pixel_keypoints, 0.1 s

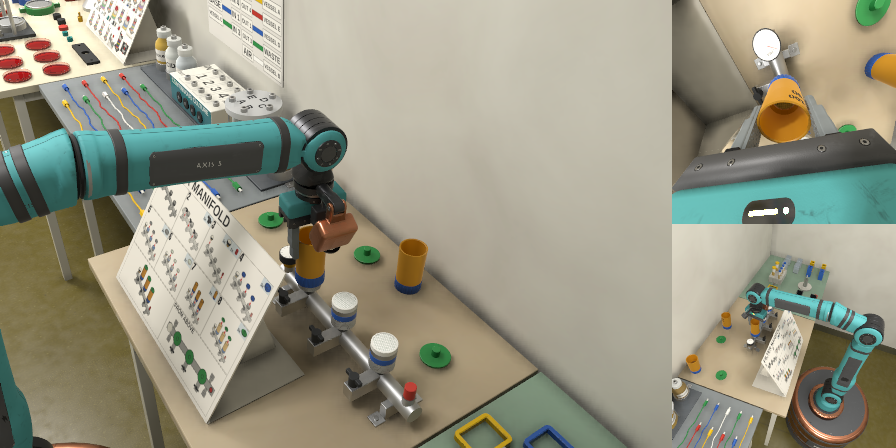R -46 42 1159, -6 79 60, 89 -24 40, 57. Base. Camera 901, 5 -79 -61

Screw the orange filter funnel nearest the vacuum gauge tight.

R476453500455529516494535485 B500500500
